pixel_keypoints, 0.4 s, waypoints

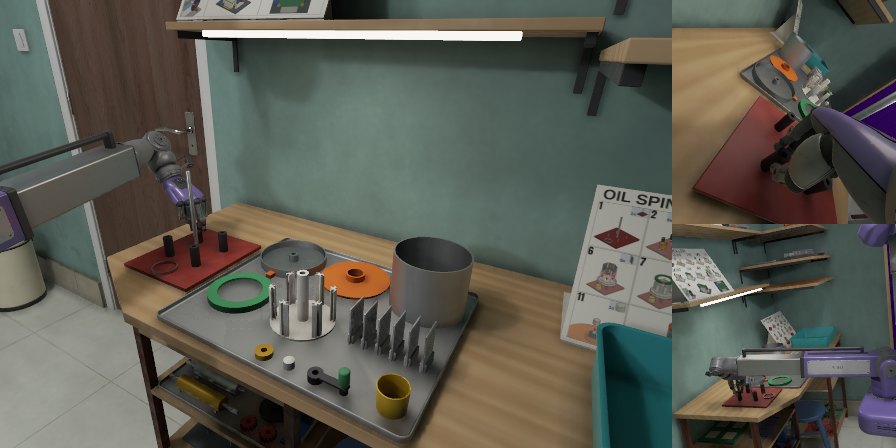R -360 7 1048, 4 94 33, 81 17 -57, 15, tips 14 30 122, 24 61 123, 6 60 123, -8 29 64, -17 31 56. Base. Camera 484, 3 -92 -39

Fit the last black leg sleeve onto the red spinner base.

R353430495356495498367499494t500495500i499506500m500506500r500500500l500500500 B500500500
